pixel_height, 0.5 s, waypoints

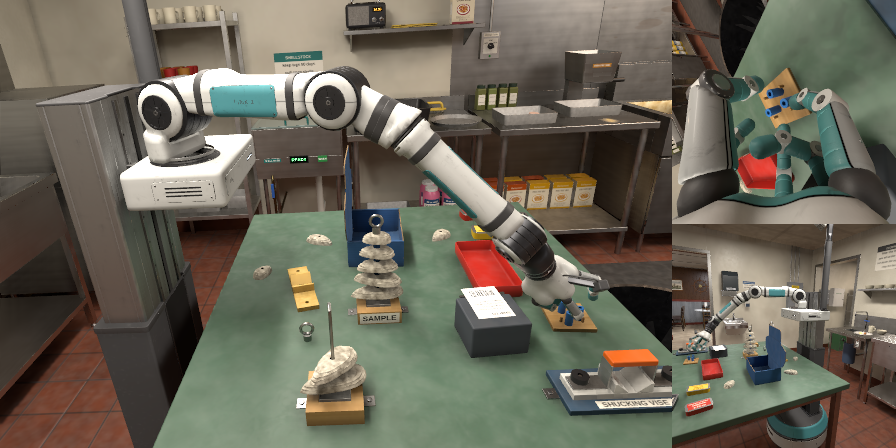R 450 555 786, 58 76 29, -81 52 25, 46, tips 0 -49 146, 22 -7 147, -12 -17 93, -14 19 146, -47 -15 147. Base. Camera 633, -2 41 91, 100 5 0

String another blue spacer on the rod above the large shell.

R570311041499501500499t500500501i500500500m500501500r500500500l500499500
